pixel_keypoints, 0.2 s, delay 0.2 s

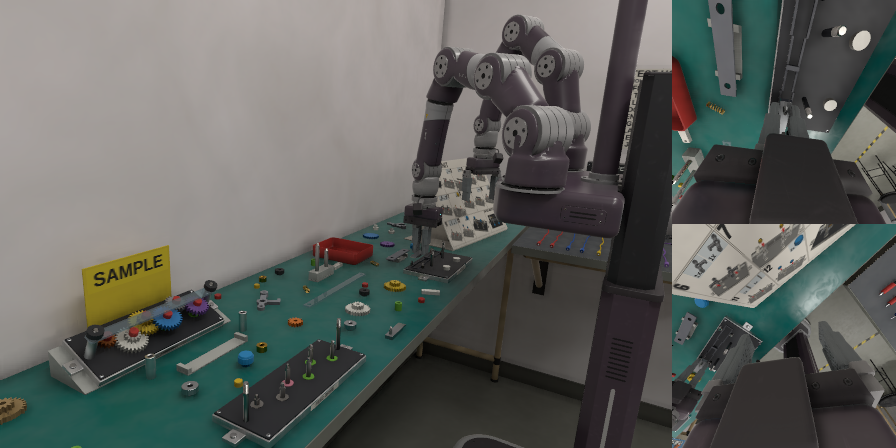R 458 -88 1547, -3 97 24, 93 -6 36, 94. L 237 71 1360, -3 97 24, 85 15 -50, 15. Base. Camera 450, 4 -97 -24

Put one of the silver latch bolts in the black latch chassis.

R645401500627458500656456500 L585484503587547505578544502 B500500500
